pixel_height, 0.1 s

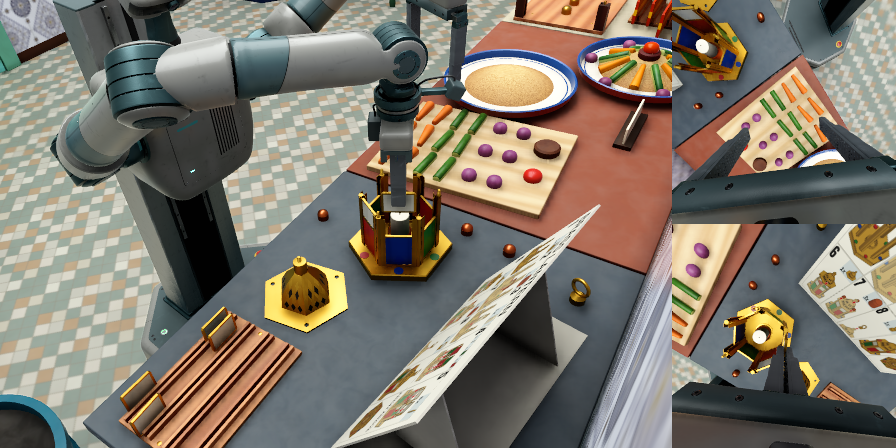R 57 618 742, 0 100 0, -12 0 -99, 3. L 156 553 1078, 0 100 0, -48 0 88, 128. Base. Camera 794, -5 67 74, 100 8 0

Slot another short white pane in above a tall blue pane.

R397206154500500500497 L432064241 B500500500
